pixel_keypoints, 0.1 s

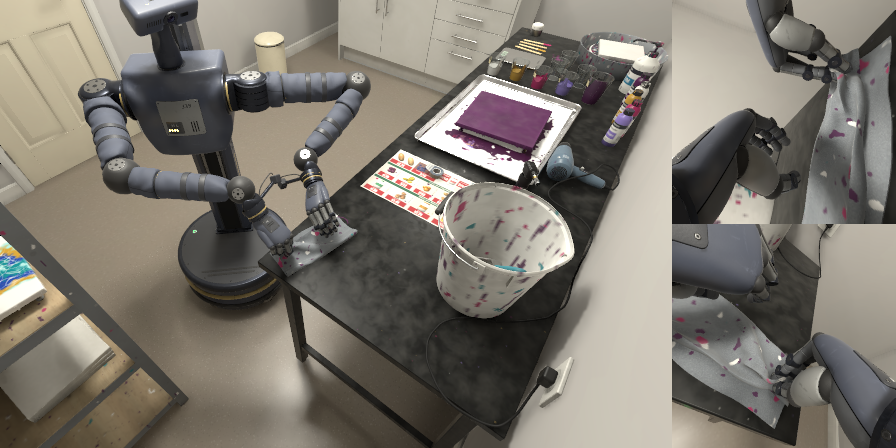R -148 75 1081, 7 64 77, 75 47 -46, 0, tips 15 39 125, 24 50 126, 6 51 126, -10 43 56, -22 42 51. L -22 14 1093, 51 80 30, 17 -44 88, 36, tips 15 -21 124, 21 -72 125, 4 -72 125, -12 -73 122, -27 -75 109. Camera 898, 0 -66 -75

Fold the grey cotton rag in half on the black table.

R441501501447536502452541502t502518493i498492497m500491496r500500500l501499500 Lt500500500i500499500r500500500l500500500
